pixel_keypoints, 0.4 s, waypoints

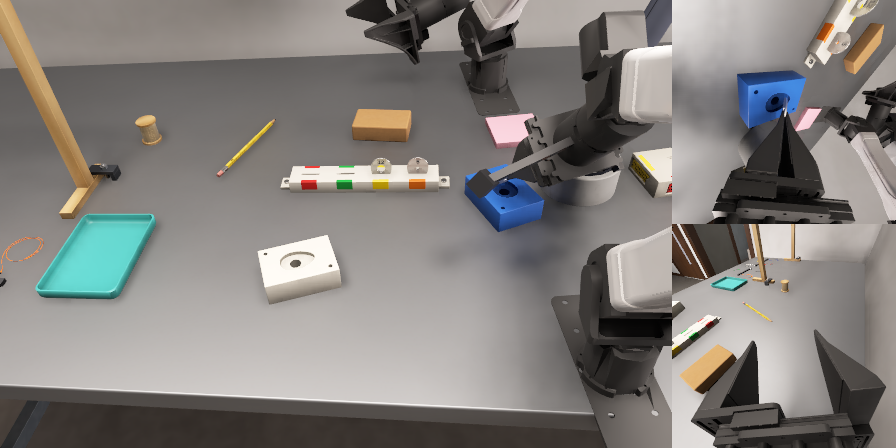R 44 -352 985, -88 47 -2, -38 -69 62, 75. L 225 -63 721, -5 18 98, -30 -94 16, 1. Camera 513, -9 -75 -66

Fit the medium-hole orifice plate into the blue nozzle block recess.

R584150500535215500513177500 L712382513670415511675433512
